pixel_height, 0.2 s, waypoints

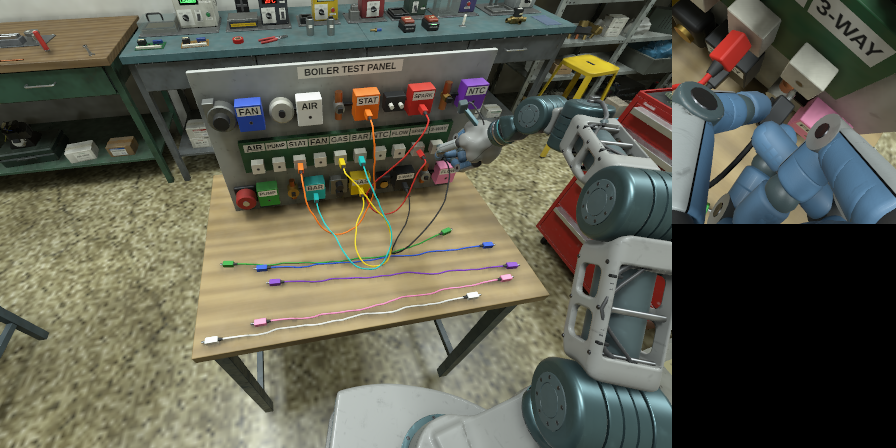R 306 513 680, -34 77 54, 94 26 22, 0, tips 0 -26 159, -23 0 98, 0 -14 135, -1 0 150. Base. Head 9 50. Camera 697, 0 76 65, 100 0 0

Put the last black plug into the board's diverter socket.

R446153184t500532482i500500500m500504505r516500487 B500500500
